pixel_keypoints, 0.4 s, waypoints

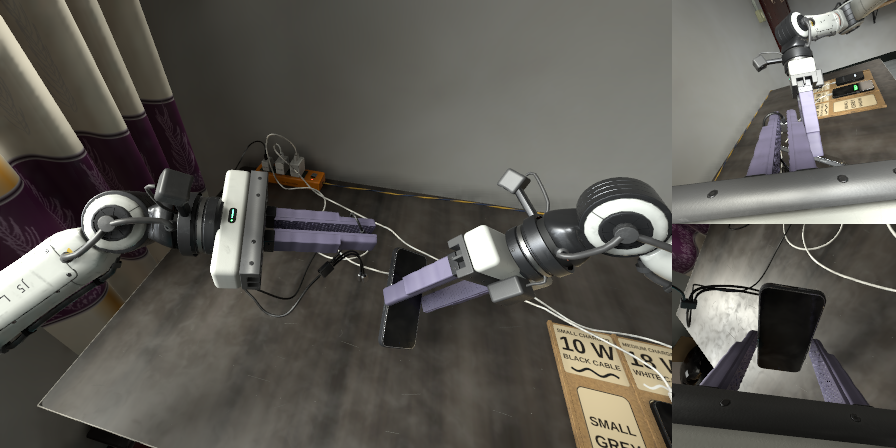R 113 112 462, -59 46 66, 81 27 53, 71. L 34 13 378, 98 6 20, 5 86 -51, 10. Base. Head 5 44. Camera 522, 0 -72 -69

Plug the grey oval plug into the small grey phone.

R643553507554607488582587512 L427505500528524506526504493 B500500500 E500499
